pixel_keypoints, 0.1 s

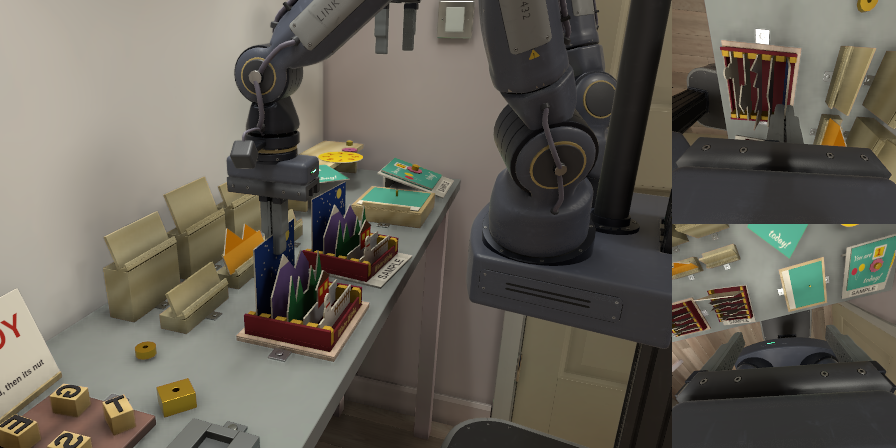R 109 -327 1027, 0 94 35, 49 -30 82, 110. L -82 26 757, -1 93 36, -94 -13 32, 1. Camera 1203, 1 -94 -35

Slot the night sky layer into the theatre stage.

R561134500543235500571231500 L436401502434529501445532503
